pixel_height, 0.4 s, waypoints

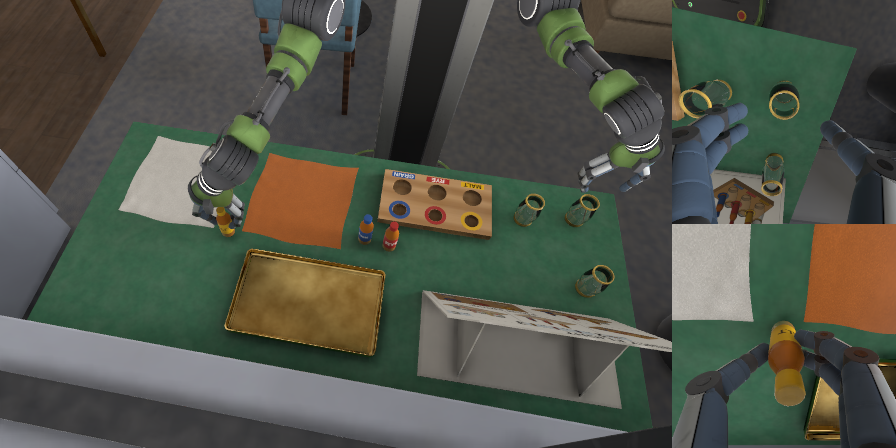R -243 913 537, 4 100 0, 100 -4 0, 22, tips 0 -20 144, 12 19 146, -12 19 146. L 629 826 590, -1 100 0, 100 1 -8, 74, tips 0 46 146, 12 -44 147, -12 -44 147. Base. Camera 979, 2 86 50, 100 -2 0

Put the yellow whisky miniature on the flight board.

R251211087499491500485t500517493i500487496m500486495 L604184153500500500501t500500500i500500500m500500500 B500500500
